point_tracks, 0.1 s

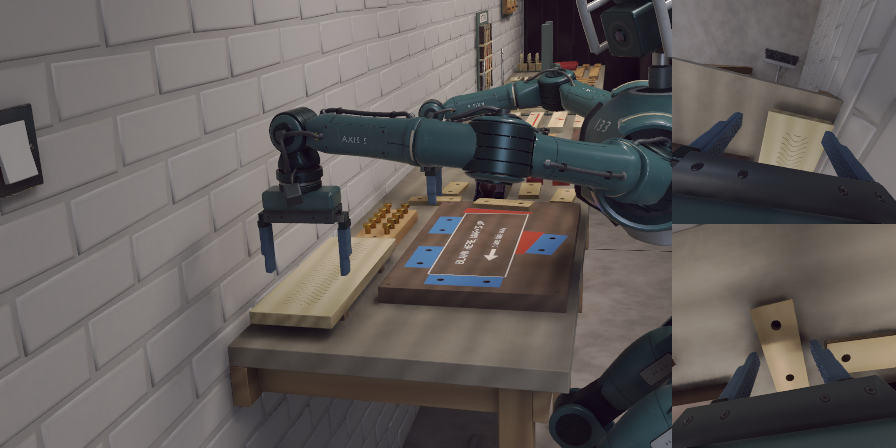R 248 -71 2087, 7 96 27, 29 -28 92, 70. L -44 63 1274, 7 96 27, -95 -2 31, 110. Base. Camera 523, -6 -96 -27
0: (432.1, 147.5, 2.055)
1: (430.8, 199.2, 2.045)
2: (437.2, 190.4, 2.128)
10: (299.8, 188.0, 1.241)
11: (266.9, 262.9, 1.294)
12: (347.0, 265.6, 1.254)
base: (0.000, 0.000, 0.000)

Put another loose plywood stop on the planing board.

0: (432.3, 149.8, 2.056)
1: (430.9, 201.4, 2.047)
2: (437.3, 192.6, 2.129)
10: (299.8, 188.1, 1.241)
11: (266.9, 262.9, 1.294)
12: (347.0, 265.7, 1.254)
